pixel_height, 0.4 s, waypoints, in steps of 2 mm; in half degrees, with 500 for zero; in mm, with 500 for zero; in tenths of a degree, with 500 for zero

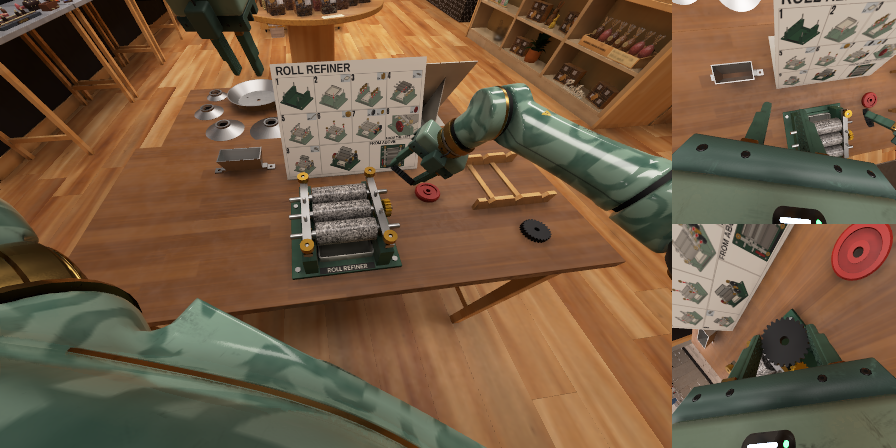R 169 368 415, -40 85 33, 79 51 -35, 61. L -166 171 478, 13 94 32, 97 -6 -23, 35. Base. Camera 1319, 0 82 58, 100 0 0

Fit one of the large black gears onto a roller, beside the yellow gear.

R401182463475535559490 L245065574500500500500 B500500500
